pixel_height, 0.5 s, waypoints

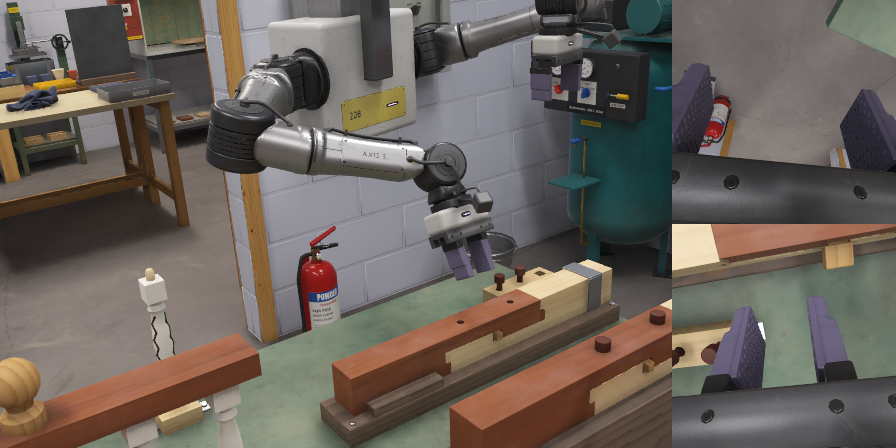R 185 488 1042, 25 88 -40, -85 0 -53, 34. L 402 269 1350, 0 100 0, -73 0 -69, 94. Base. Camera 609, -3 35 94, 100 8 0

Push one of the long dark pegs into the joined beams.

R520246111548500529500 L555088340
